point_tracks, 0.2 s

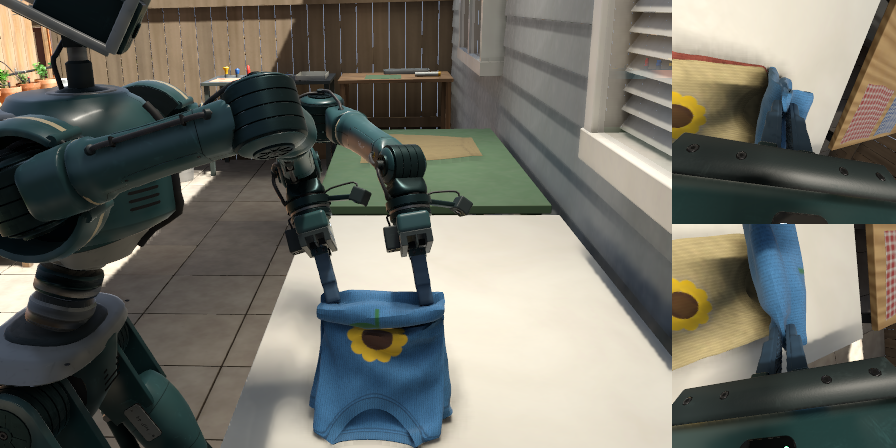R -5 107 1056, 26 94 -21, -9 -19 -98, 7. L 133 109 1042, 15 97 -20, -8 -19 -98, 7. Base. Camera 1387, -3 -95 -30
0: (311.6, 219.3, 1.081)
1: (332.4, 295.1, 1.070)
2: (330.7, 293.4, 1.043)
10: (410.3, 218.6, 1.067)
11: (424.5, 295.7, 1.029)
12: (423.8, 297.4, 1.056)
base: (0.000, 0.000, 0.000)

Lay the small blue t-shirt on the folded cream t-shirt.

0: (311.9, 219.5, 1.097)
1: (332.4, 294.1, 1.084)
2: (330.9, 292.6, 1.060)
10: (409.3, 218.9, 1.083)
11: (423.2, 294.9, 1.047)
12: (422.6, 296.3, 1.070)
